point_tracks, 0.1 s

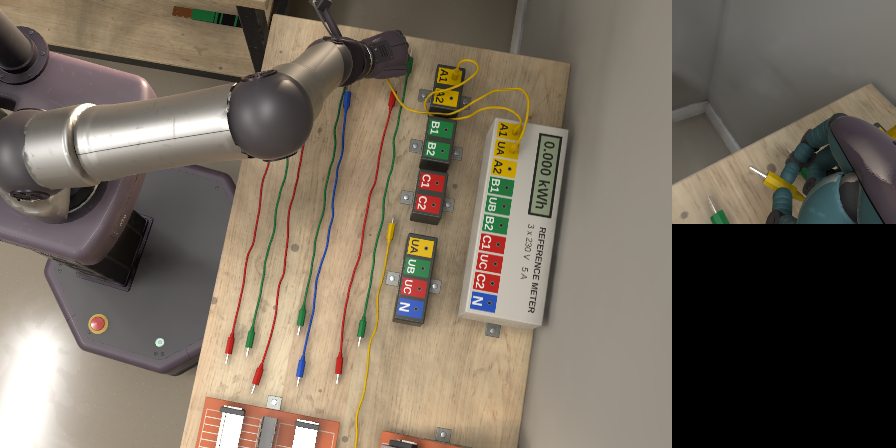R 75 -297 1485, -6 0 100, 94 -35 6, 0, tips 18 37 106, 19 56 108, 7 44 64, -10 41 57, -22 41 52. Base. Camera 1435, -2 -20 -98
0: (385.8, 40.2, 1.365)
1: (372.2, 56.7, 1.484)
2: (382.8, 52.8, 1.485)
3: (0.018, 0.037, 0.106)
4: (0.019, 0.056, 0.108)
5: (0.007, 0.044, 0.064)
6: (-0.010, 0.041, 0.057)
7: (-0.022, 0.041, 0.052)
base: (0.000, 0.000, 0.000)

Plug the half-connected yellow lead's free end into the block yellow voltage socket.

0: (385.8, 40.2, 1.365)
1: (372.2, 56.7, 1.484)
2: (382.8, 52.9, 1.485)
3: (0.021, 0.062, 0.088)
4: (0.025, 0.032, 0.087)
5: (0.007, 0.045, 0.062)
7: (-0.021, 0.041, 0.051)
